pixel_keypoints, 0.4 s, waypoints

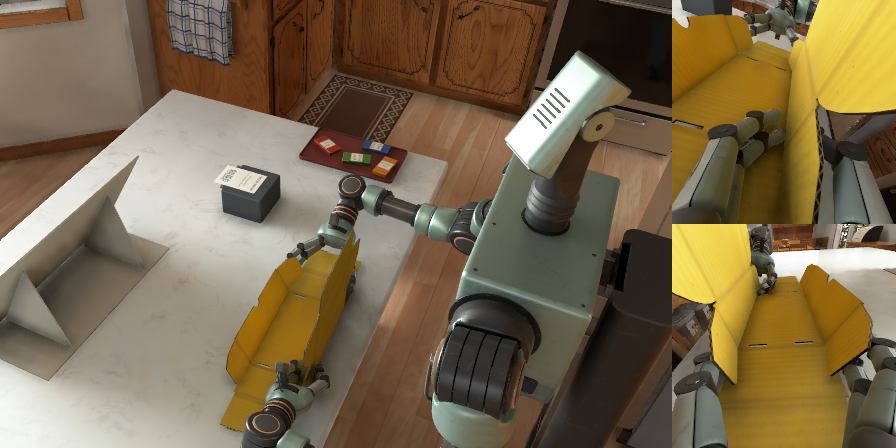R -36 121 1526, -34 84 -43, -94 -26 22, 126, tips 0 -73 145, 12 84 139, -12 67 149. L -54 293 1352, 30 -31 90, 95 1 -32, 9, tips 0 18 145, 12 -11 146, -12 -5 143. Base. Camera 2073, 4 -74 -67

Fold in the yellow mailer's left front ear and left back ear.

R501513499510591500457568498t500511504i500491505m500487501 L451766504478718504468717503t500497499i500500500m500493503 B500500500
